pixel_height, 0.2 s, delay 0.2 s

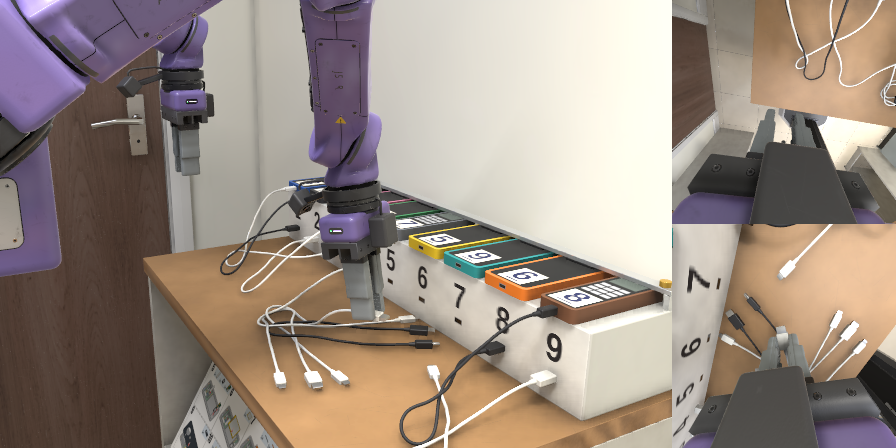R 38 329 783, 14 99 -8, -50 0 -87, 15. L -242 214 1098, 0 100 0, 47 0 -88, 26. Base. Camera 387, 0 27 96, 100 0 0

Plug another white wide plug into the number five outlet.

R363283060500436499485 L186165172
